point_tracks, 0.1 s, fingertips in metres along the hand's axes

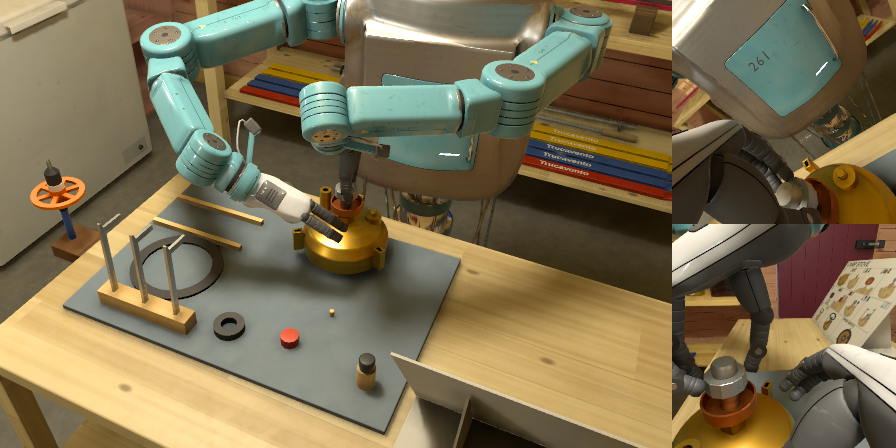R -25 -9 1083, 53 32 79, 67 42 -61, 75, tips 15 2 125, 21 92 125, 4 92 125. L 18 -65 1083, -1 77 64, -21 62 -76, 35, tips 23 -21 124, 19 -73 126, 3 -70 125. Base. Camera 792, 1 -77 -64
0: (277.9, 192.5, 0.989)
1: (302.3, 206.4, 1.113)
2: (339.2, 229.9, 1.054)
3 thumb: (0.015, 0.002, 0.125)
4 index: (0.021, 0.092, 0.125)
5 middle: (0.004, 0.092, 0.125)
10: (347.5, 122.6, 1.007)
11: (342.6, 194.1, 1.063)
12: (348.9, 175.2, 1.104)
13 thumb: (0.023, -0.021, 0.124)
14 index: (0.019, -0.073, 0.126)
15 middle: (0.003, -0.070, 0.125)
base: (0.000, 0.000, 0.000)

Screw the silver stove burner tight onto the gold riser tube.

0: (262.6, 193.4, 0.977)
1: (286.5, 216.8, 1.098)
2: (318.0, 245.3, 1.034)
3 thumb: (0.015, 0.001, 0.125)
5 middle: (0.004, 0.093, 0.125)
10: (348.6, 110.9, 0.994)
11: (343.5, 186.0, 1.045)
12: (349.9, 163.3, 1.095)
13 thumb: (0.020, -0.014, 0.124)
14 index: (0.020, -0.079, 0.126)
15 middle: (0.003, -0.078, 0.125)
